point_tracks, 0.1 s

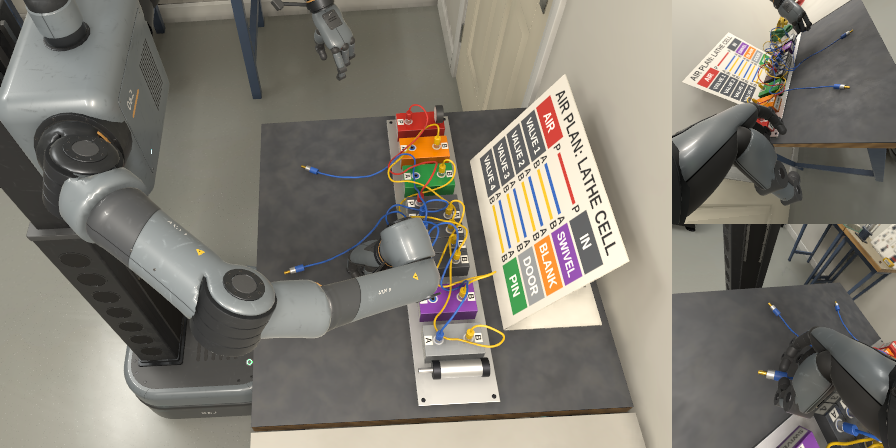R 66 126 1182, 12 73 67, -56 -51 66, 1, tips 17 32 108, 25 56 110, 6 45 63, -14 43 57. L -6 -374 1442, 5 53 85, -59 -67 45, 39, tips 17 -8 116, 27 -85 117, 6 -44 75, -13 -40 66. Base. Camera 1137, -5 -54 -84
0: (363.6, 243.9, 1.101)
1: (372.6, 291.0, 1.175)
2: (366.0, 284.7, 1.189)
3: (0.017, 0.032, 0.108)
4: (0.025, 0.056, 0.110)
5: (0.006, 0.045, 0.063)
6: (-0.014, 0.043, 0.057)
10: (329.9, 24.2, 1.341)
11: (325.3, 58.2, 1.456)
12: (340.1, 72.0, 1.429)
13: (0.017, -0.008, 0.116)
14: (0.027, -0.085, 0.117)
15: (0.006, -0.044, 0.075)
16: (-0.013, -0.040, 0.066)
base: (0.000, 0.000, 0.000)

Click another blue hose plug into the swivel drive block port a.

0: (361.6, 242.9, 1.084)
1: (375.4, 288.0, 1.161)
2: (370.2, 281.5, 1.174)
3: (0.019, 0.044, 0.102)
4: (0.024, 0.045, 0.103)
6: (-0.013, 0.043, 0.056)
10: (329.9, 24.2, 1.341)
11: (325.2, 58.1, 1.456)
12: (340.2, 72.1, 1.429)
14: (0.027, -0.085, 0.118)
